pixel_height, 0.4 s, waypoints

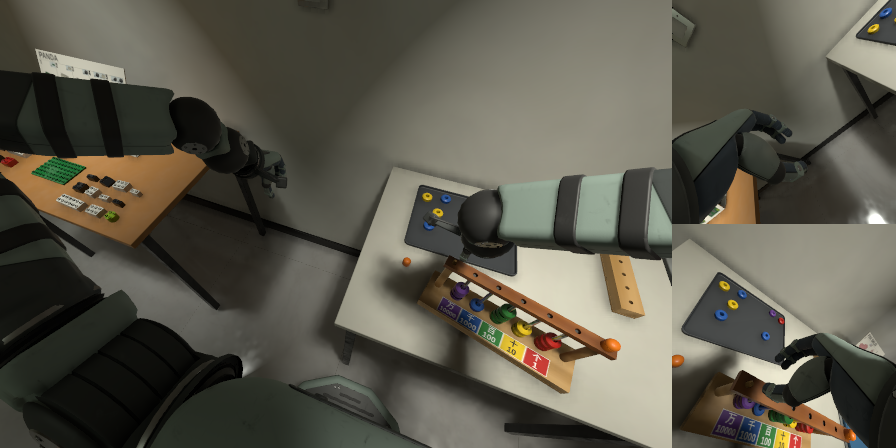R 282 500 286, 0 100 0, 77 0 64, 31, tips 13 18 104, 20 61 106, 5 61 105, -9 34 55. L -137 452 428, 0 100 1, -22 1 -97, 38, tips 13 -14 104, 20 -64 106, 5 -65 105, -8 -34 55. Base. Head 21 54. Camera 691, 0 81 58, 100 0 0

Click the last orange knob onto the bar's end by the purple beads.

R427243134501448500501t500500500i500500500m500500499r500500499 L274184239500500500501t500500500m500500500r500501499 B500500500 E499500
